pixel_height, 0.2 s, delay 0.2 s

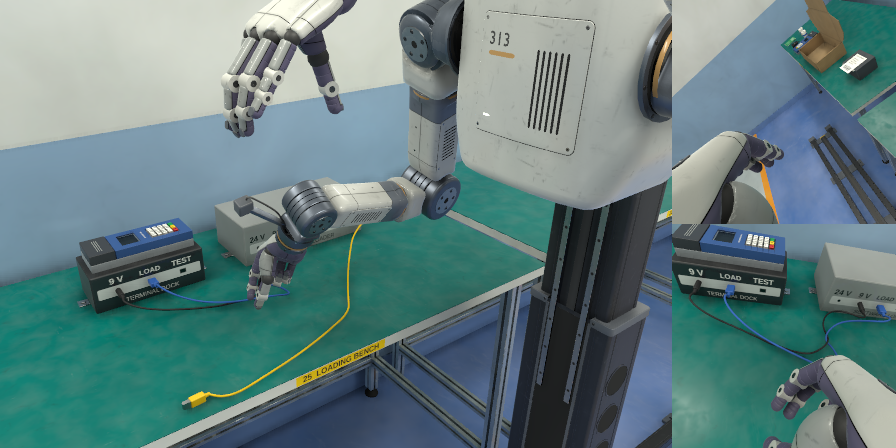R -146 571 898, -31 91 -28, -25 21 94, 24, tips 15 28 124, 24 66 125, 6 67 125, -10 40 66, -21 39 60. L -51 151 592, 0 100 0, 82 0 57, 96, tips 15 12 123, 21 -106 124, 4 -106 125, -13 -107 122, -28 -104 102. Base. Camera 677, 0 43 90, 100 1 0

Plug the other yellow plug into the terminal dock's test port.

R230333082524475499501t500500500m500500500r500500499l500500500 L286110526 B500500500
